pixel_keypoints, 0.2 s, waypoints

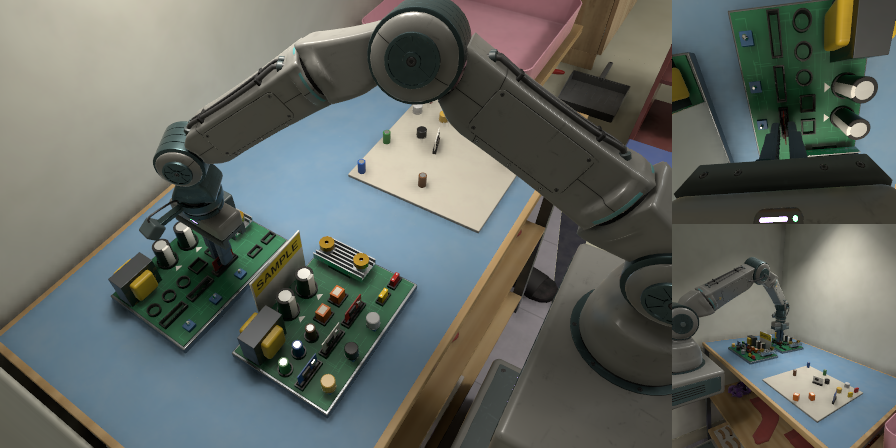R -192 49 924, 7 65 76, -80 -42 43, 11. Base. Camera 774, -6 -65 -76

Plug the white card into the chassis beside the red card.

R374442480398524482385511482 B500500500
